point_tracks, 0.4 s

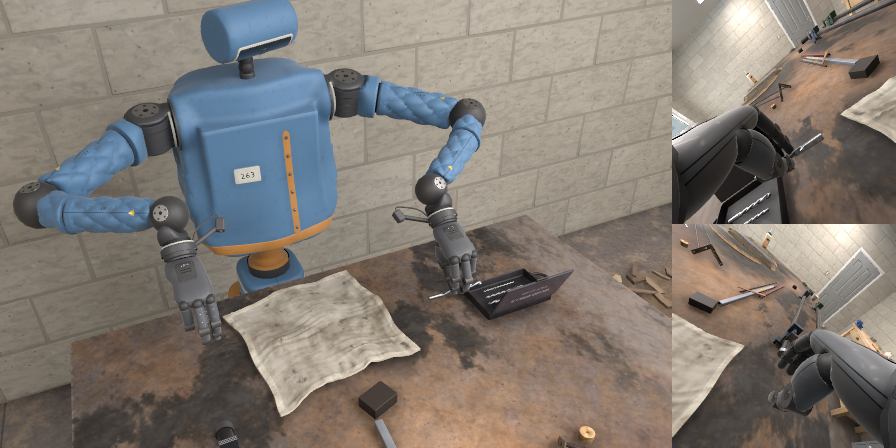R -237 192 1081, 9 89 44, 37 38 -85, 36, tips 17 21 124, 26 73 124, 6 73 125, -13 40 67. L 257 136 1264, 13 94 32, -33 -26 91, 5, tips 16 -35 124, 24 -56 126, 6 -57 125, -14 -43 56. Camera 873, -5 -85 -53
0: (194.6, 271.1, 1.028)
1: (204.6, 318.7, 1.105)
2: (210.1, 334.6, 1.057)
3: (0.017, 0.021, 0.124)
4: (0.026, 0.073, 0.124)
5: (0.006, 0.073, 0.125)
6: (-0.013, 0.040, 0.067)
10: (449.7, 234.1, 1.225)
11: (450.5, 283.6, 1.275)
12: (456.4, 287.7, 1.252)
13: (0.016, -0.035, 0.124)
14: (0.024, -0.056, 0.126)
15: (0.006, -0.057, 0.125)
16: (-0.014, -0.043, 0.056)

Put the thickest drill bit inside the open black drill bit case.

0: (194.7, 271.3, 1.028)
1: (204.6, 318.9, 1.105)
2: (210.0, 334.7, 1.058)
6: (-0.013, 0.040, 0.066)
10: (488.7, 226.5, 1.257)
11: (489.2, 276.0, 1.302)
12: (494.4, 278.9, 1.284)
13: (0.018, -0.047, 0.120)
14: (0.023, -0.050, 0.123)
15: (0.006, -0.053, 0.122)
16: (-0.013, -0.043, 0.056)
